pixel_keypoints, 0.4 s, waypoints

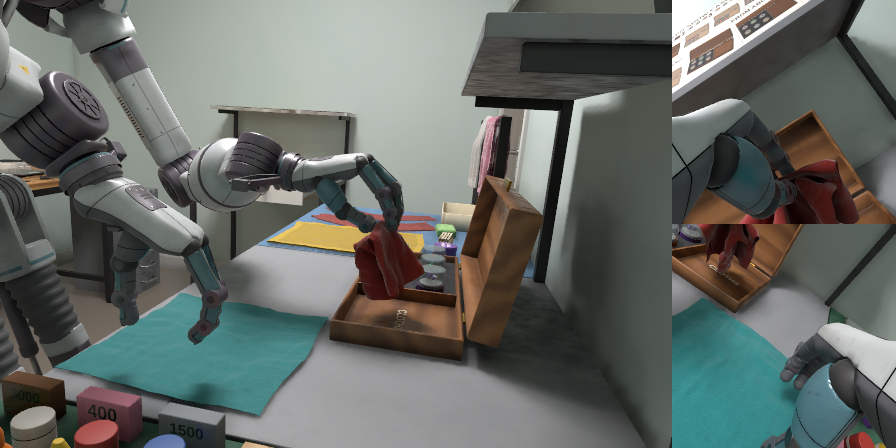R -204 111 561, -6 97 22, 98 10 -17, 75, tips 21 11 153, 30 105 155, 6 106 155. L 75 0 734, 63 77 -5, -72 60 35, 0, tips 22 -48 152, 30 -69 154, 5 -67 154. Camera 1096, 6 -97 -22

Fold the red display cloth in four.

R328490500t500501500i500500500m500500500 L507421481555511485564499487t501491497i500507498m500503498
